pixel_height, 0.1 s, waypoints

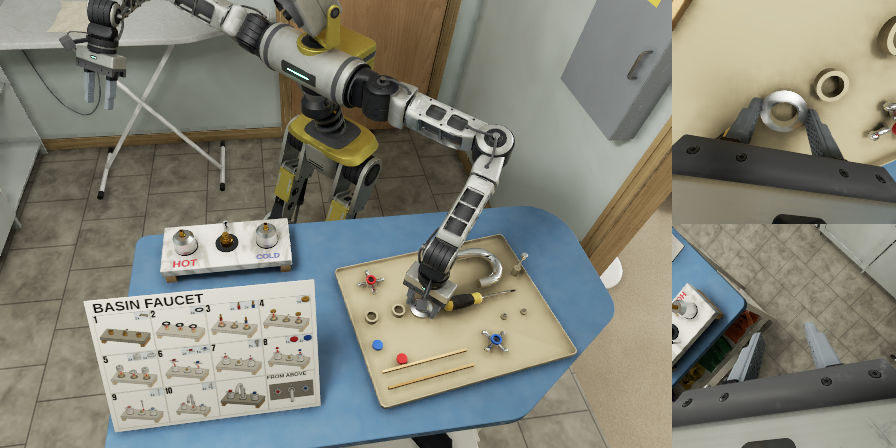R -556 744 1004, -20 88 -43, -90 0 43, 52. L 260 1022 605, 1 100 0, -80 1 60, 55. Base. Camera 1040, 4 76 64, 100 -5 0

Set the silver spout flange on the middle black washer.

R098100297500499500500 L420299041500500501490 B500500500
